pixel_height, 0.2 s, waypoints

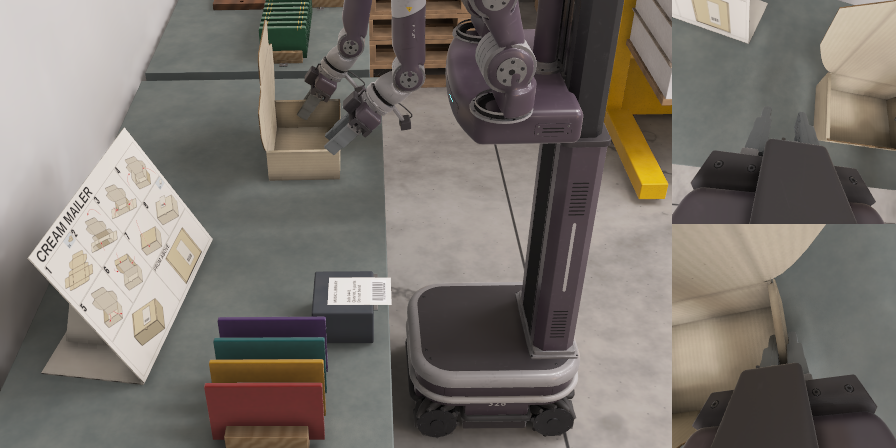R -112 1057 1960, -55 83 1, 1 0 100, 14. L -34 939 1605, -70 71 2, 2 -1 100, 35. Base. Camera 1103, -2 58 81, 100 3 0

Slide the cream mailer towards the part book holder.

R294111046500500501486 L332153165500499507500 B500500500
